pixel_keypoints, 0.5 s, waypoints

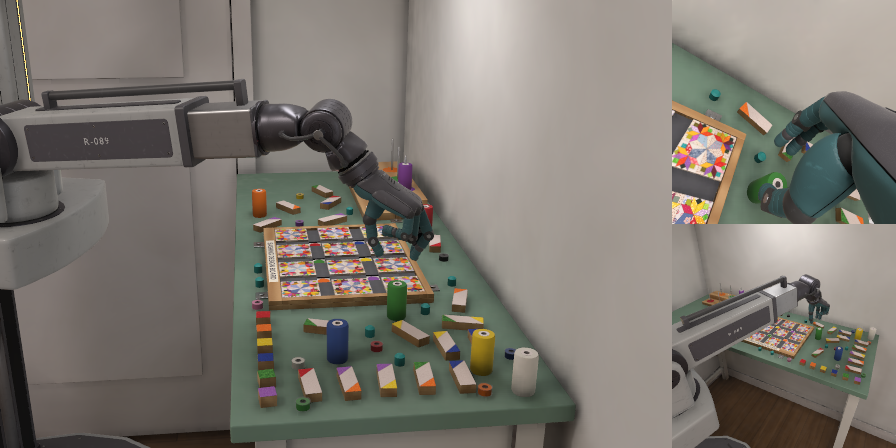R 97 41 1232, 0 94 34, 99 5 -11, 41, tips 15 20 122, 23 75 123, 6 75 122, -8 31 78, -18 32 70. Base. Camera 557, 0 -94 -34

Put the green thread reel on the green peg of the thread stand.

R561449481541556481577559482t500500500i500500500m500500500r500500499l500500500 B500500500
